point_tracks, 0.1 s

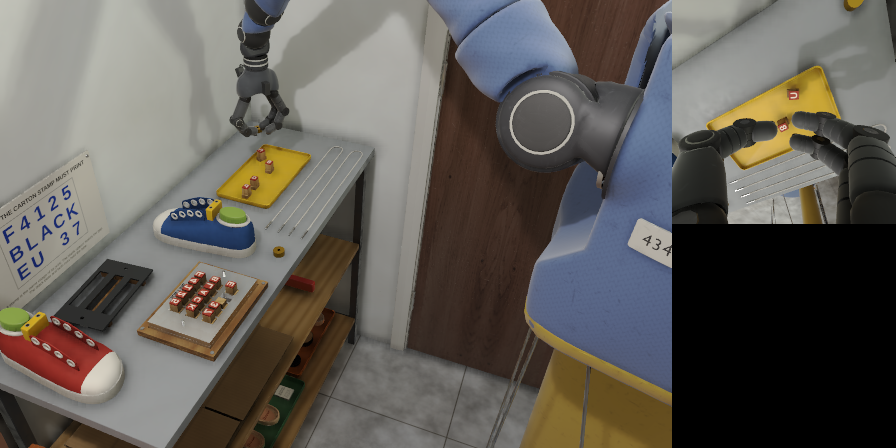R -199 -240 1543, -2 80 59, 79 -35 50, 15, tips 0 -19 159, 15 18 160, -15 18 160. Base. Camera 1670, 2 -80 -60
0: (256.5, 88.1, 1.472)
1: (253.3, 133.1, 1.534)
2: (264.8, 129.5, 1.552)
3: (0.000, -0.019, 0.159)
4: (0.015, 0.018, 0.160)
5: (-0.015, 0.018, 0.160)
base: (0.000, 0.000, 0.000)

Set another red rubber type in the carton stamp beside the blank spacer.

0: (257.8, 95.8, 1.506)
1: (254.6, 139.4, 1.568)
2: (265.8, 135.9, 1.586)
